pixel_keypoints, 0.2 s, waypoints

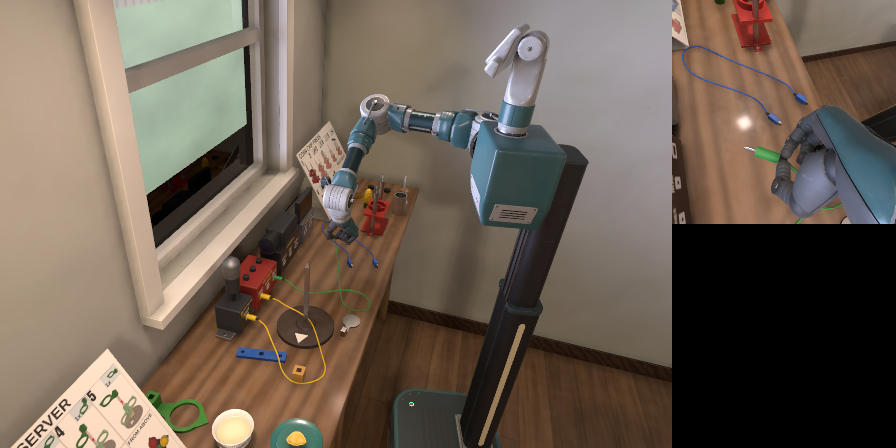R -8 52 1528, -47 68 57, 79 3 61, 0, tips 17 37 106, 19 55 108, 7 44 68, -10 42 60, -22 41 54. Base. Camera 1006, 6 -85 -52

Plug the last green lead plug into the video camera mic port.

R513486512490525504497526509t500502499i500499499m500500500r500500500l501499500 B500500500
